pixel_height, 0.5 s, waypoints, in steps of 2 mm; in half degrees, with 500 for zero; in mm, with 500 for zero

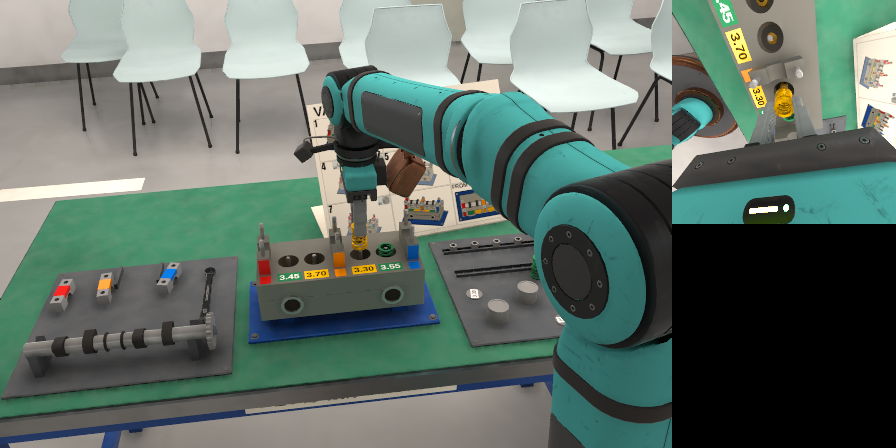R 12 552 882, 0 100 0, -10 0 99, 25. Camera 1500, -3 53 85, 100 5 0

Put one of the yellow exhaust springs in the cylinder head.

R358236460500500500475
